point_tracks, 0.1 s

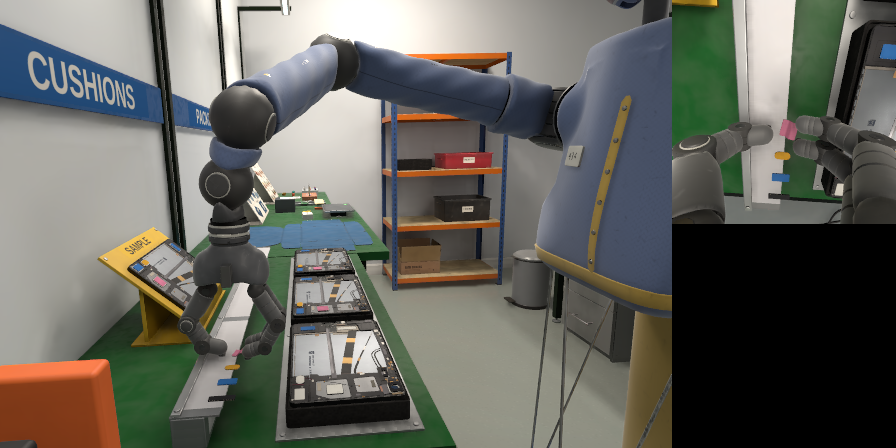R -156 200 663, 1 98 18, 100 -2 8, 24, tips 0 -24 159, 15 23 160, -15 22 160. Base. Camera 1163, -3 -98 -18
0: (230.9, 277.4, 0.641)
1: (220.5, 352.1, 0.661)
2: (249.3, 350.8, 0.665)
3: (0.000, -0.024, 0.159)
4: (0.015, 0.023, 0.160)
5: (-0.015, 0.022, 0.160)
base: (0.000, 0.000, 0.000)

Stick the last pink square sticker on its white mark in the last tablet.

0: (231.1, 278.0, 0.642)
1: (220.9, 352.7, 0.662)
2: (249.3, 351.4, 0.665)
4: (0.015, 0.022, 0.160)
